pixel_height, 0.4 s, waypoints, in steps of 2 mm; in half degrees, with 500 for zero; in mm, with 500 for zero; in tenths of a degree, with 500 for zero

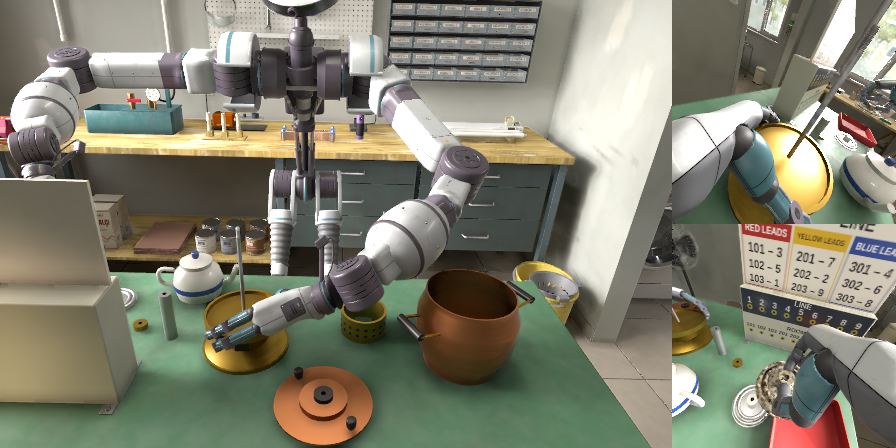R -588 507 906, 38 92 -1, -2 0 -100, 10, tips 26 37 133, 26 78 136, 8 56 79. L -168 586 760, -60 60 53, 66 -1 75, 119, tips 24 30 143, 31 -146 144, 7 -141 147. Base. Camera 1482, 1 43 90, 100 -2 0

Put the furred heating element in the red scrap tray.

R049271443500501501490t501519491i504480489m500500500 L248317448499500500500t498501500i498512505m502502501 B500500500
